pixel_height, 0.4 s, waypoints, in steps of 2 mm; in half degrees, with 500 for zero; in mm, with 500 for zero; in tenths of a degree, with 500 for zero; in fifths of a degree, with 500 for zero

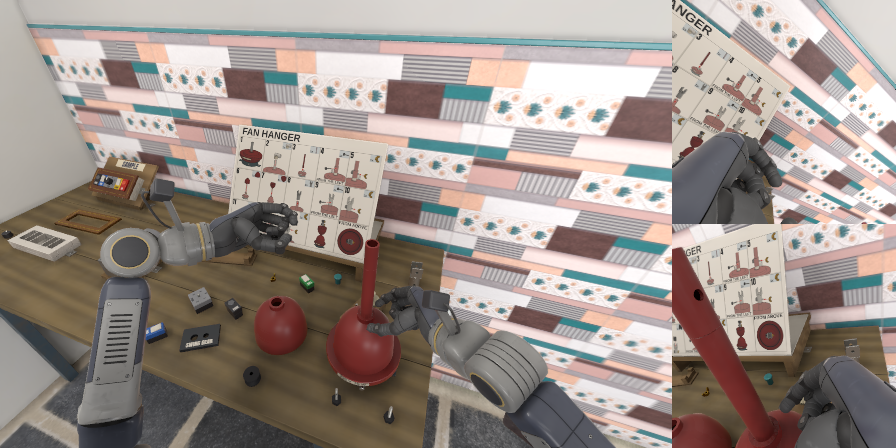R 77 467 358, -74 62 28, 34 -1 94, 26, tips 15 18 124, 15 74 125, 6 43 74, -10 41 65, -22 39 59. L -66 314 407, 97 21 -13, -13 0 -99, 17, tips 17 -24 107, 17 -70 107, 6 -44 74, -10 -40 66, -21 -39 59. Base. Head 0 36. Camera 1378, 0 59 81, 100 0 0

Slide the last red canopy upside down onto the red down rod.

R394310466500500500503t500499500i500502500m499500500r500500500l501500500 L296231532500500500501i500500500m500500500r500500500l500500500 B500500500
